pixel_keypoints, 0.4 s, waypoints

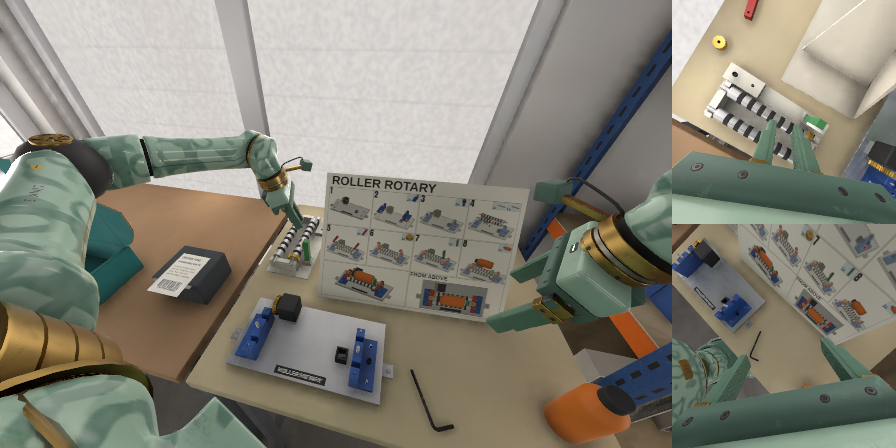R 248 102 335, -25 56 79, 70 -46 55, 98. L -103 -9 648, 33 72 61, 9 62 -78, 22. Base. Head 32 39. Camera 513, 0 -78 -63

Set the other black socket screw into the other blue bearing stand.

R772550501660650500684571501 L460430642481480637478469630 B500500500
